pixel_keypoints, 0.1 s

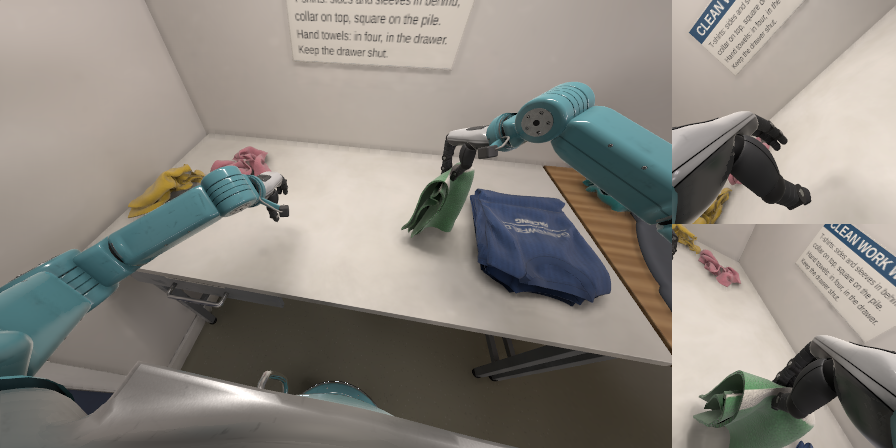R 270 -129 547, -3 58 81, -32 -78 55, 4, tips 8 28 124, 21 45 124, 3 49 126. L -152 -55 603, 2 47 88, -10 88 -46, 70, tips 15 -4 124, 21 -89 125, 4 -89 126. Base. Head 10 50. Camera 1397, 0 -64 -77

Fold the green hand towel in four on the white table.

R637349516614421518610414511t512541482i496478487m502486491 L430424500439492497447446503t500500500i500500500m500500500
